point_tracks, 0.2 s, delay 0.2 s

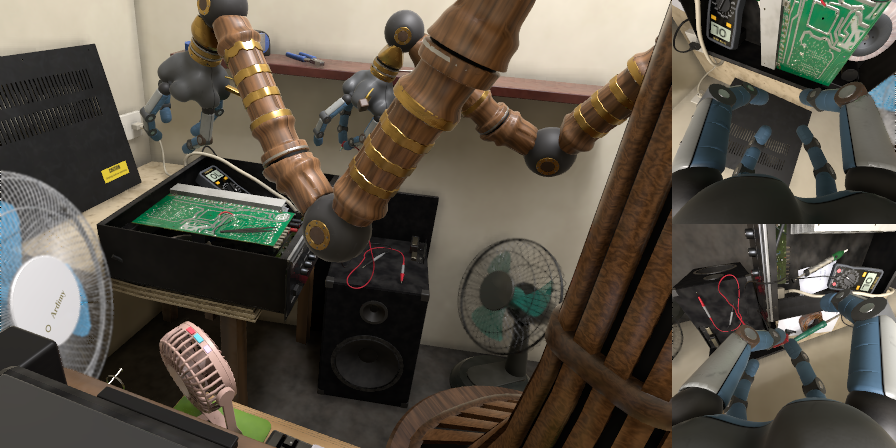R 26 -199 1150, -41 70 59, -42 -71 56, 3, tips 0 -10 177, 77 0 180, 1 13 177, -76 0 180. L -321 -189 969, -48 61 63, 58 76 -29, 67, tips 0 43 179, 43 0 179, 0 -43 179, -43 0 179. Camera 1189, 7 -89 -46
0: (368.1, 97.7, 1.080)
1: (347.8, 143.2, 1.144)
2: (343.7, 137.3, 1.157)
3: (0.000, -0.010, 0.177)
4: (0.077, 0.000, 0.180)
5: (0.001, 0.013, 0.177)
6: (-0.076, 0.000, 0.180)
10: (193.7, 82.5, 0.893)
11: (187.2, 144.8, 0.956)
12: (166.4, 114.9, 0.981)
13: (0.000, 0.043, 0.179)
14: (0.043, 0.000, 0.179)
15: (0.000, -0.043, 0.179)
16: (-0.043, 0.000, 0.179)

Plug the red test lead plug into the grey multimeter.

0: (328.4, 100.0, 1.097)
1: (306.9, 143.2, 1.158)
2: (302.1, 137.8, 1.165)
3: (0.000, 0.012, 0.162)
5: (0.000, -0.020, 0.154)
10: (193.9, 82.4, 0.892)
11: (187.5, 144.7, 0.956)
12: (166.6, 114.7, 0.981)
13: (0.000, 0.043, 0.178)
15: (0.000, -0.043, 0.178)
16: (-0.044, 0.000, 0.179)
